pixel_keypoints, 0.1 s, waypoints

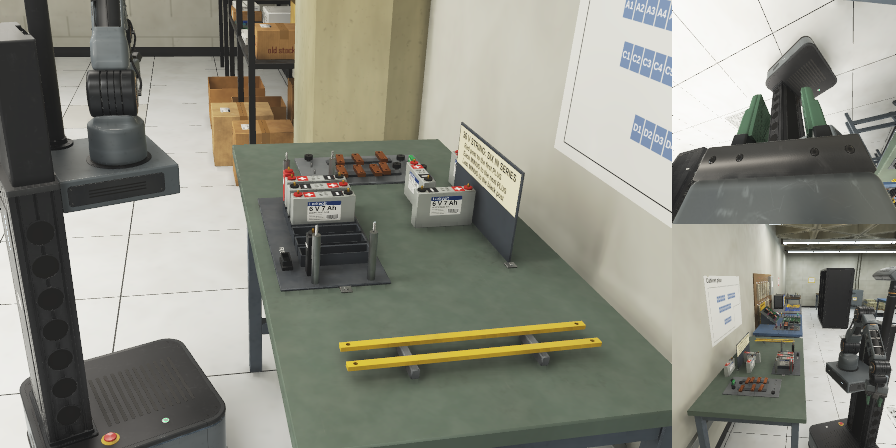R -649 -398 2151, -4 91 42, 100 4 -1, 41. Base. Camera 739, 4 -90 -42

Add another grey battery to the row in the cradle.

R285247500279305500299306500 B658516619
